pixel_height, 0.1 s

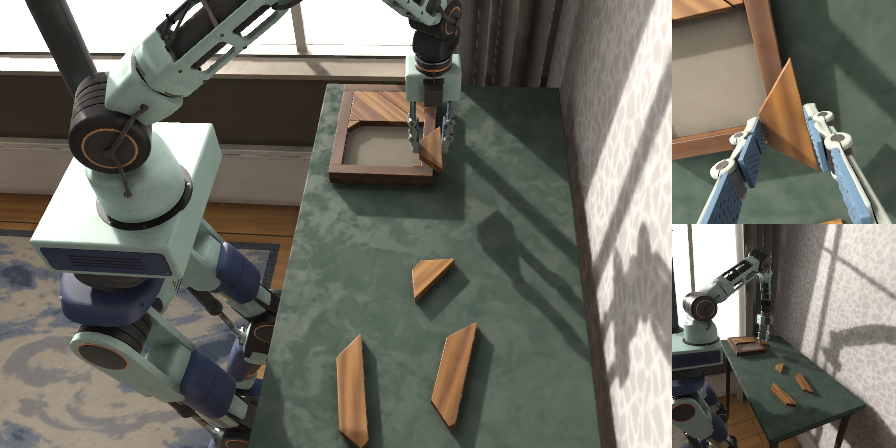R 107 911 953, 0 100 0, 100 0 -6, 42. Base. Camera 1000, -6 77 64, 100 8 0

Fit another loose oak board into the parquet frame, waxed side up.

R402128090500536500490 B500500500
